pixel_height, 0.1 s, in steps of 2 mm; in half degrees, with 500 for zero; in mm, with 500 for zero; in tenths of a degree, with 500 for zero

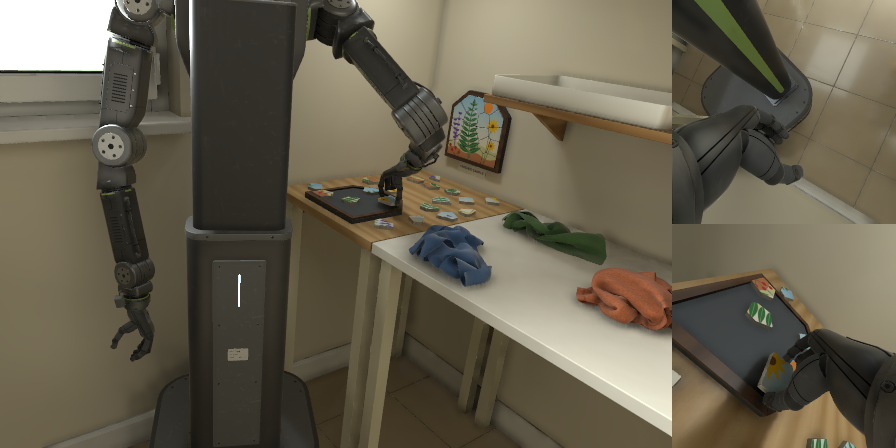R 195 496 1488, 1 100 1, -63 0 78, 31, tips 13 9 104, 13 69 105, 5 37 53, -8 36 47, -18 35 43. L -445 805 1108, -58 80 -19, -80 -60 -8, 40, tips 13 -13 104, 18 -66 105, 3 -66 106, -10 -66 102, -23 -68 92. Base. Camera 1335, 3 37 93, 100 -8 0

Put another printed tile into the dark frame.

R388199417500500499485t500510499i501490499m500500500r500499501l500500500 L124350265500500500499t500500500r500500500l500501500 B500500500
